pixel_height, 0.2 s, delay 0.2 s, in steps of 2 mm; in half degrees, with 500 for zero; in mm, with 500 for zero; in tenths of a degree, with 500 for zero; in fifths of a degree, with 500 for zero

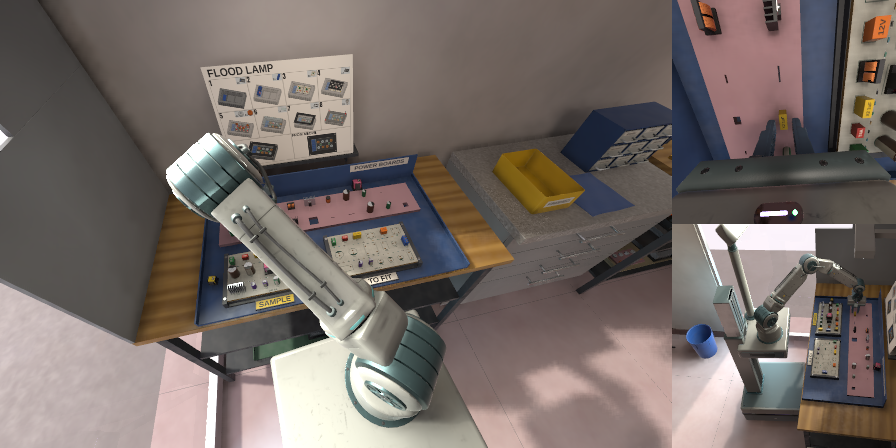R -277 671 544, 1 100 0, 22 -1 -97, 23. Base. Head -18 51. Camera 1530, 0 78 63, 100 0 0

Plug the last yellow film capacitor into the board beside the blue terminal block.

R251227420500501500500 B500500500 E501500
